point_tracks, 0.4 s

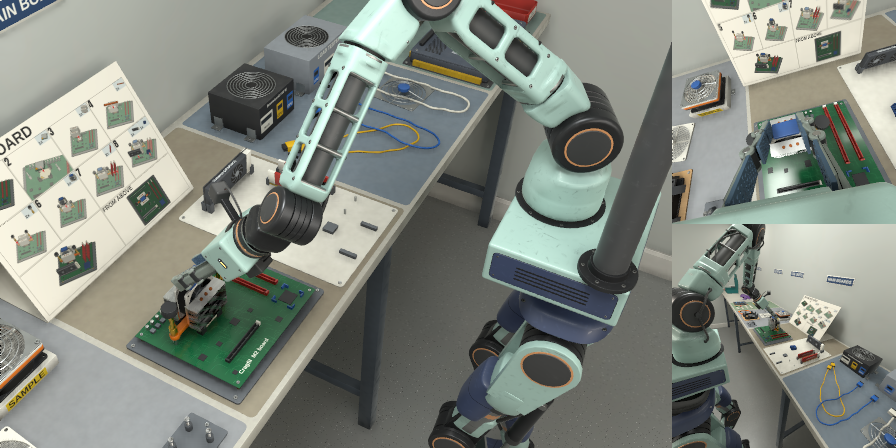R -231 75 1187, -60 30 74, 49 -59 64, 42. Base. Camera 1008, 2 -73 -68
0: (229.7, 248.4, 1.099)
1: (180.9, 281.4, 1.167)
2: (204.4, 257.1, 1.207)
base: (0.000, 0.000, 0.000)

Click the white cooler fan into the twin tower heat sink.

0: (229.9, 245.4, 1.097)
1: (178.1, 281.7, 1.160)
2: (207.3, 251.6, 1.210)
